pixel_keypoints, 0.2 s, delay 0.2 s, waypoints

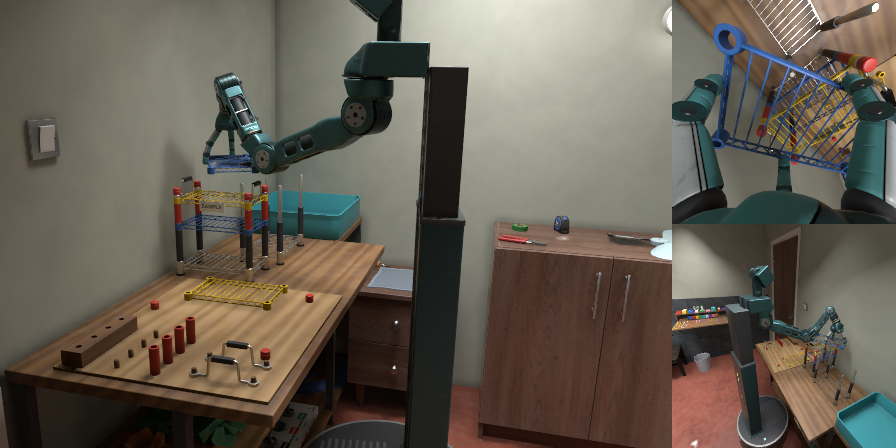R -337 -211 1857, -1 96 27, 13 27 -95, 148, tips 0 -79 153, 69 40 153, -76 44 150. Base. Camera 603, 2 -97 -24

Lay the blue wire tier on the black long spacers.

R420349544426398536413407547t500520504i463479504m543475507 B500500500
